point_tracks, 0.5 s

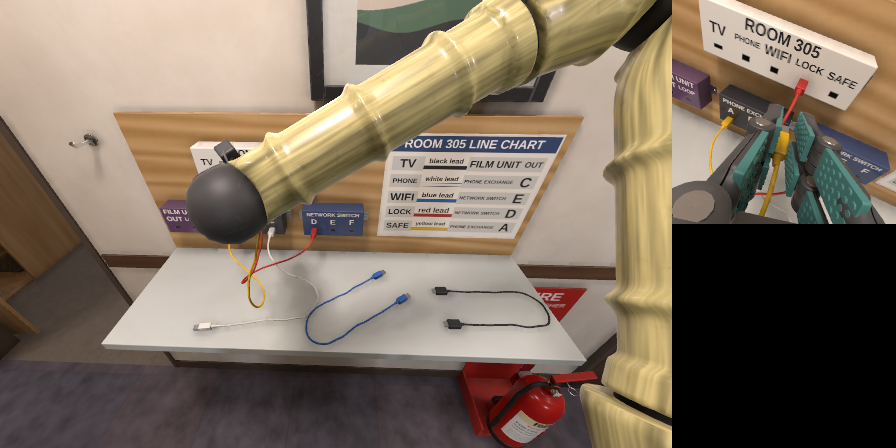R -150 -59 514, -15 -16 97, 99 -10 14, 14. Head -7 36. Camera 574, 0 -81 -59
0: (247.3, 197.0, 0.397)
1: (248.8, 193.7, 0.511)
2: (266.7, 192.3, 0.516)
head: (-0.129, 0.631)

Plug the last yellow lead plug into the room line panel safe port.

0: (270.6, 197.8, 0.453)
1: (280.4, 187.3, 0.569)
2: (289.6, 187.4, 0.568)
